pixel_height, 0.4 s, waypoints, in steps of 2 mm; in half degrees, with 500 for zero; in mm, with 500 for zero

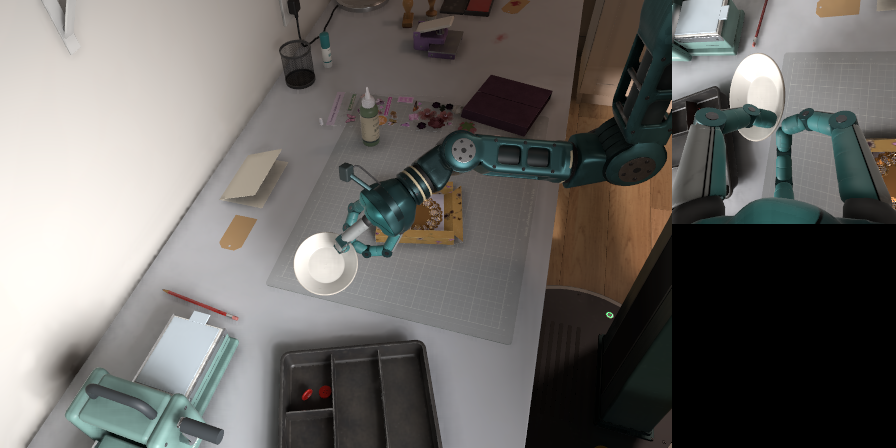R -58 737 581, -65 76 -6, 53 51 68, 5, tips 0 -18 138, 6 3 134, -7 4 134. Camera 1596, -8 75 65, 99 11 0

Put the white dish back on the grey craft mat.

R354235406443511501495t500517488i483490484m512493487
